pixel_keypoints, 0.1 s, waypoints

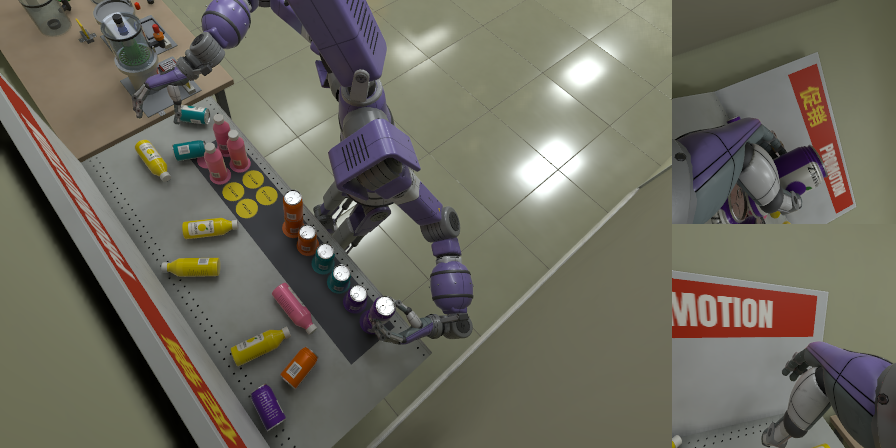R -484 -294 1104, -27 86 43, -91 -8 -41, 77, tips 15 1 125, 21 93 125, 4 93 126, -12 93 122. L 127 229 1050, -77 -64 -6, 56 -72 41, 51, tips 15 -12 124, 20 -79 125, 3 -79 125, -12 -78 121. Base. Camera 1214, 7 -42 -90

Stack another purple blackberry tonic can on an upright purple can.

R327271500t500500500i500500500m500500500r500500500 L581674509552619506540645512t502469494i501517497m501510498r500503500 B500500500
